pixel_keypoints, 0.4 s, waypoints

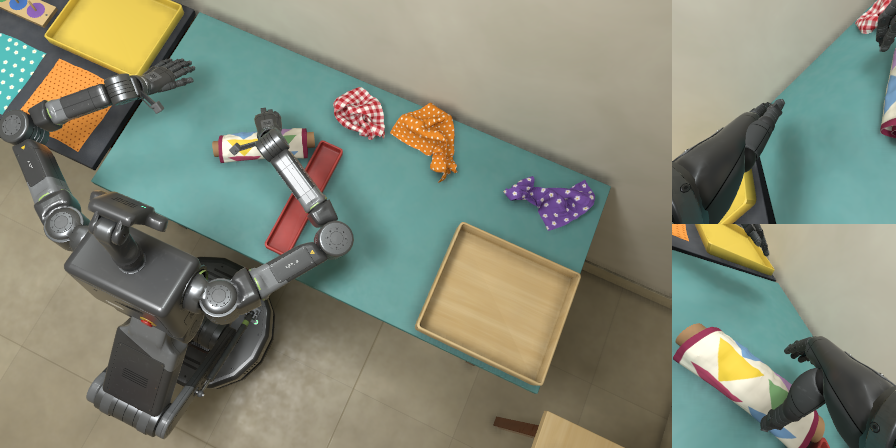R -217 -272 1668, -5 19 98, -22 -96 17, 96, tips 15 -12 123, 21 106 124, 4 106 125, -13 107 122, -28 104 102. L -498 -397 1667, 4 21 98, -57 81 -15, 29, tips 56 -104 74, 27 -143 97, 4 -153 102, -18 -145 98, -40 -122 85. Base. Camera 1626, 1 -28 -96

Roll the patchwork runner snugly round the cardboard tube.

R423343504430394501425341505t500500500i500500500m500500500r500500500l500500500 L324278500331317499343294500t499500500i500500500m500500500r500501501l500500501 B500500500
